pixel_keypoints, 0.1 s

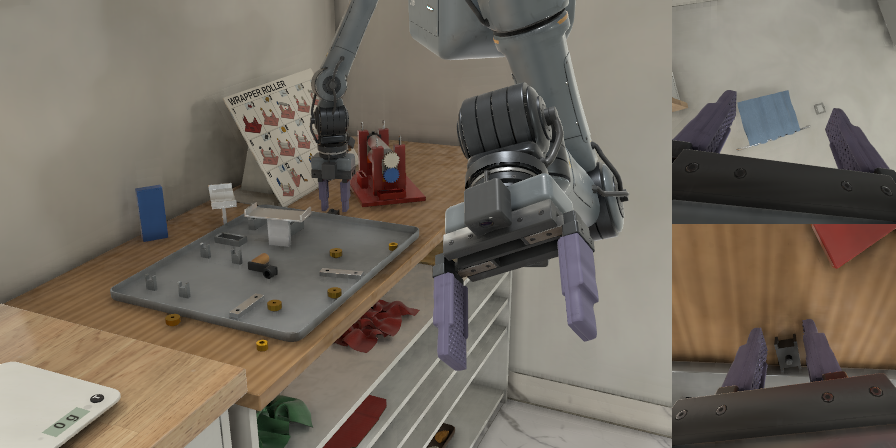R -2 -44 1884, 4 93 36, 97 5 -25, 39. L 132 82 591, -9 80 -59, 79 -30 -53, 94. Base. Camera 1499, -4 -93 -35

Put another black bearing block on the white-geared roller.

R496398500494471497502472502 L669473500 B500500500
